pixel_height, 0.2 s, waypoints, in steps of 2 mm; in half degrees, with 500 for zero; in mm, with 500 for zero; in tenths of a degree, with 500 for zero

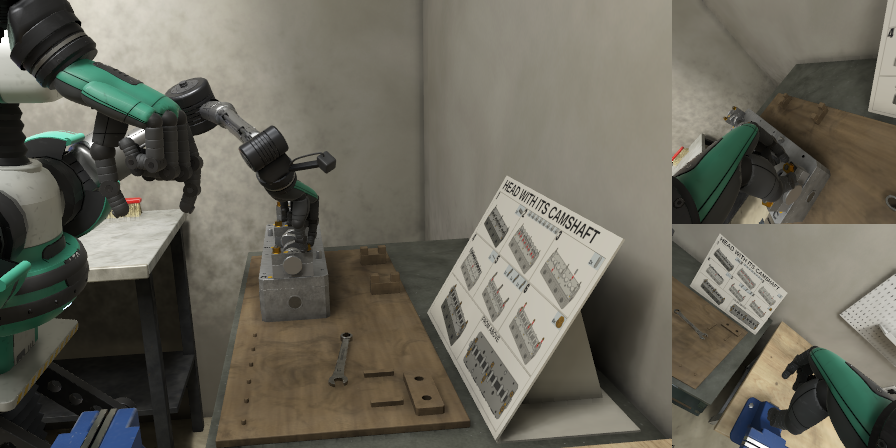R -180 126 588, 0 100 0, 100 0 7, 30, tips 15 16 125, 15 78 126, 6 44 74, -10 40 66, -22 39 59. L -69 330 1118, 2 100 3, -35 4 -94, 7, tips 15 -31 124, 16 -63 126, 6 -44 72, -10 -41 65, -22 -38 58. Base. Camera 1341, -1 26 97, 100 5 0

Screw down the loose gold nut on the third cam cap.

R152200608500500500501t500500500m500500500r500500500l500500500 L305240507502484501501t500500500i500500500m500500501r500500501l500499501 B500500500
